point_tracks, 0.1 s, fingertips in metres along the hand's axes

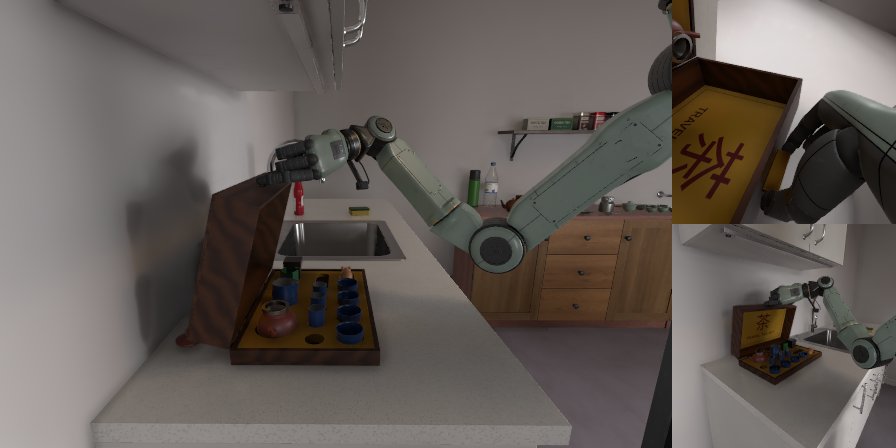R -128 -89 674, -96 26 7, -1 23 -97, 33, tips 19 21 149, 19 91 150, 8 54 76, -13 51 68. Base. Camera 354, 0 -97 -23
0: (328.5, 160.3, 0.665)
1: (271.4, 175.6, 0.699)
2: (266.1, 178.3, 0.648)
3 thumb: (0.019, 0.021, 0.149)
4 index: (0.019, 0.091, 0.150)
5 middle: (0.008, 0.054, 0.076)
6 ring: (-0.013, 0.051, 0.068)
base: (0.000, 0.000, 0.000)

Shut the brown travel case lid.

0: (350.6, 165.3, 0.668)
1: (292.2, 180.8, 0.695)
2: (289.7, 183.0, 0.658)
3 thumb: (0.022, 0.052, 0.141)
4 index: (0.024, 0.059, 0.142)
5 middle: (0.008, 0.053, 0.076)
